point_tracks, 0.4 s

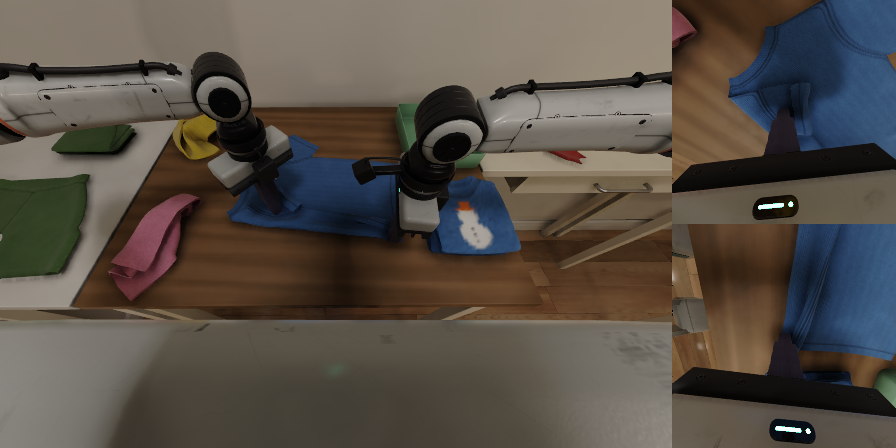R 121 25 465, 1 50 86, 11 -86 50, 0. L -137 -37 502, 2 51 86, 69 -63 35, 0. Base. Head 0 58. Camera 424, 0 -53 -85
0: (409.4, 201.0, 0.361)
1: (393.2, 239.2, 0.460)
2: (393.1, 230.7, 0.470)
10: (256.7, 167.9, 0.398)
11: (277.3, 203.8, 0.505)
12: (270.3, 209.1, 0.498)
base: (0.000, 0.000, 0.000)
head: (0.002, 1.018)

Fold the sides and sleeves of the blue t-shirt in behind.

0: (408.6, 201.0, 0.365)
1: (392.9, 242.6, 0.460)
2: (392.6, 227.9, 0.477)
10: (257.1, 167.4, 0.400)
11: (280.1, 201.7, 0.509)
12: (267.7, 211.0, 0.497)
